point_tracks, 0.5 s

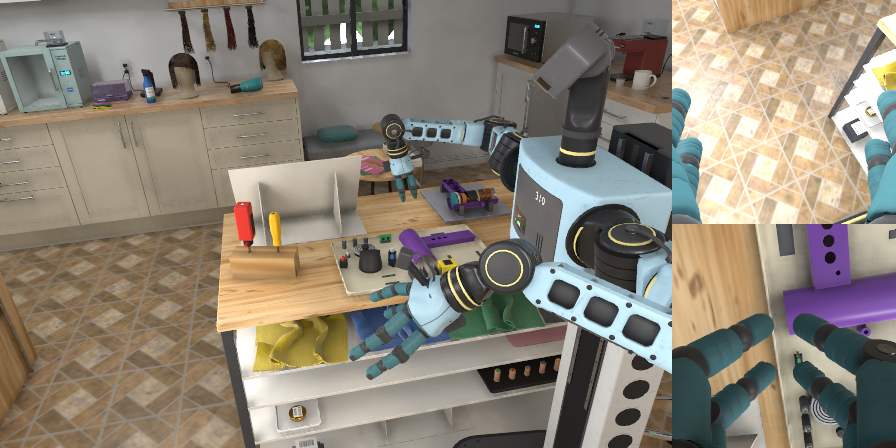R 224 -94 1525, 27 85 46, 5 46 -89, 11, tips 19 -14 131, 19 13 131, -19 14 131, -19 -14 131. L 59 158 724, -73 48 49, 27 -46 85, 112, tips 19 66 131, 19 -66 131, -19 -66 131, -19 66 131. Base. Camera 793, -6 -89 -46
0: (398.7, 157.9, 1.470)
1: (405.9, 190.9, 1.539)
2: (407.7, 195.0, 1.511)
3: (0.019, -0.014, 0.131)
4: (0.019, 0.013, 0.131)
5: (-0.019, 0.014, 0.131)
6: (-0.019, -0.014, 0.131)
10: (443.0, 296.8, 0.665)
11: (383.4, 303.1, 0.780)
12: (365.6, 360.9, 0.668)
13: (0.019, 0.066, 0.131)
14: (0.019, -0.066, 0.131)
15: (-0.019, -0.066, 0.131)
16: (-0.019, 0.066, 0.131)
base: (0.000, 0.000, 0.000)

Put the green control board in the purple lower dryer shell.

0: (398.7, 157.9, 1.470)
1: (405.9, 190.9, 1.539)
2: (407.7, 195.1, 1.511)
4: (0.019, 0.014, 0.131)
10: (443.0, 296.9, 0.665)
11: (383.3, 303.1, 0.780)
12: (365.6, 360.9, 0.668)
base: (-0.005, -0.008, 0.060)
